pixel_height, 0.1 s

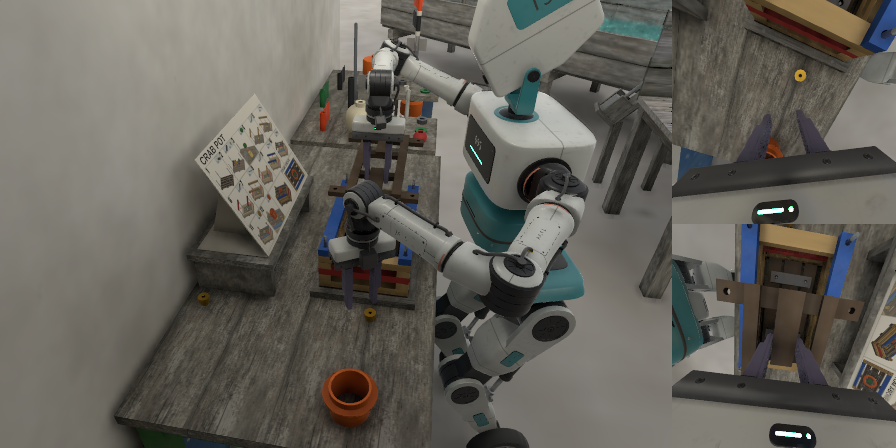R 105 658 1142, 1 100 0, -98 1 19, 39. L 49 753 773, 0 100 0, 95 0 32, 46. Base. Camera 900, 0 58 81, 100 1 0

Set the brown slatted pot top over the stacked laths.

R373191231500500501486 L360298148500500500500 B500500500
